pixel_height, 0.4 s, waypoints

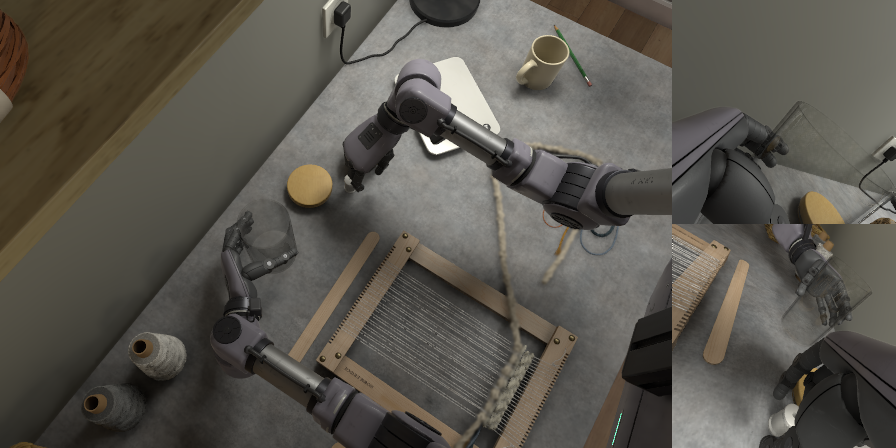R 59 946 476, 0 100 0, -81 0 -58, 20, tips 15 22 124, 23 71 125, 5 43 74, -11 40 66, -27 37 59. L -132 926 345, 57 26 78, 80 1 -60, 92, tips 15 10 123, 25 -99 126, 5 -95 126, -15 -94 122, -38 -94 107. Base. Camera 1009, 0 93 37, 100 0 0

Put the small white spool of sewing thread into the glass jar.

R349172062500547500504t499498501i500503501m500500501r500500501l500501500 L267236080500500500486t498472504i503510502m499511500r498505500l500500500 B500500500
